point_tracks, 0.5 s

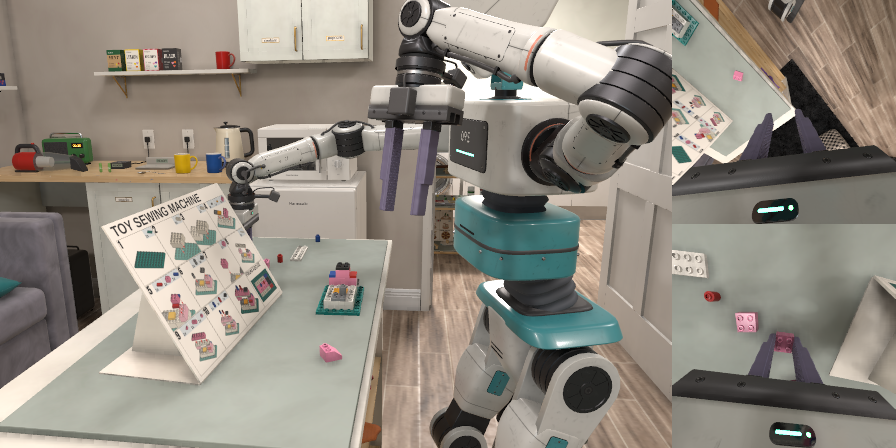R -236 119 1428, 2 97 24, -15 24 -96, 31. L 96 -28 782, -12 99 9, 77 15 -62, 41. Base. Camera 1303, -2 -97 -24
0: (242.3, 224.1, 1.399)
1: (247.8, 265.5, 1.452)
2: (241.9, 271.7, 1.403)
10: (412.5, 119.5, 0.771)
11: (420.1, 206.5, 0.763)
12: (384.2, 201.2, 0.801)
base: (0.000, 0.000, 0.000)

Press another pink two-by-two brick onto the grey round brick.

0: (265.5, 209.2, 1.391)
1: (268.8, 253.1, 1.430)
2: (266.8, 255.4, 1.411)
